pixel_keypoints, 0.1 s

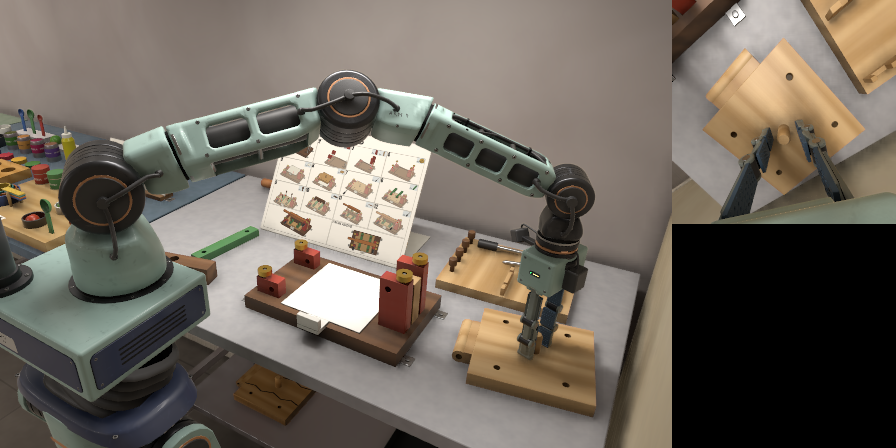R 346 200 931, 0 89 45, 79 -28 55, 41. Base. Camera 1500, 0 -89 -45

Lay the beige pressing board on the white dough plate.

R710584500694675512701668488 B500500500
